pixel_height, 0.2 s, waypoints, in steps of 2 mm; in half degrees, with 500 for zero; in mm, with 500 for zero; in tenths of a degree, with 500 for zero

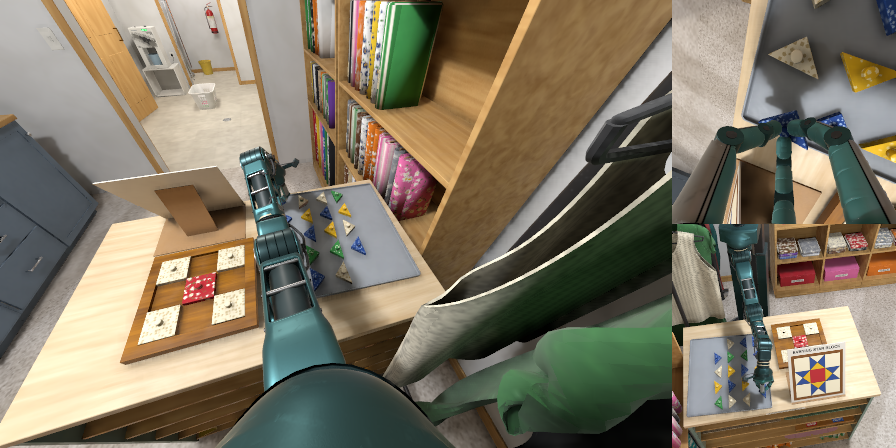R -210 516 630, -1 98 21, 4 21 -98, 9, tips 0 -12 152, 12 7 151, -11 6 152. Base. Camera 1421, 0 72 69, 100 0 0

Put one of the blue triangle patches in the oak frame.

R270202459499518500491t500510495i487493492m513492492 B500500500
